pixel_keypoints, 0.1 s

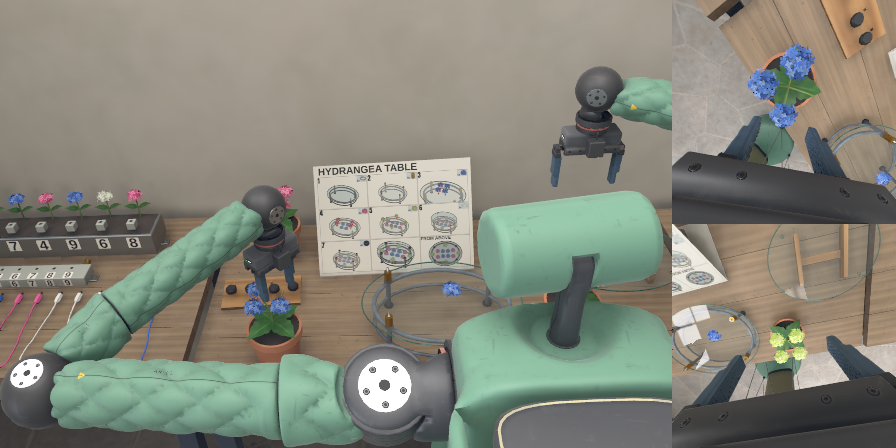R 533 -98 1397, 7 80 59, 100 -6 -5, 110. L -126 135 1388, 7 80 59, 72 -45 53, 60. Camera 1168, -7 -80 -59

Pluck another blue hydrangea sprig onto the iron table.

R753357500714433500775428500 L433531503
